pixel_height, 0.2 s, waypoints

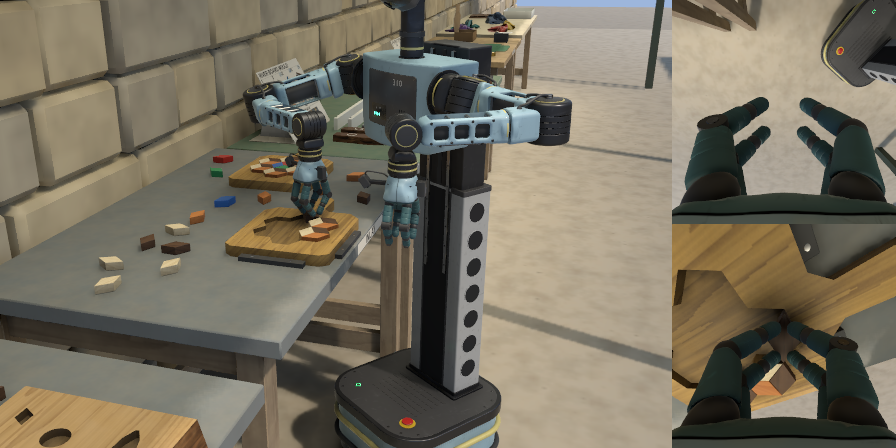R -72 622 1767, 0 100 0, 72 0 70, 5, tips 19 -10 130, 19 11 130, -19 11 130, -19 -12 130. L 128 557 1410, 0 100 0, 34 0 94, 31, tips 18 24 131, 19 -24 131, -19 -24 131, -19 24 131. Base. Camera 672, 0 35 94, 100 1 0

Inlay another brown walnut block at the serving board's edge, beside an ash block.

R311209049501500499512t499491501i500507500m500508500r500492501 L400235115500500500500t500500500i500500500m500500500 B500500500
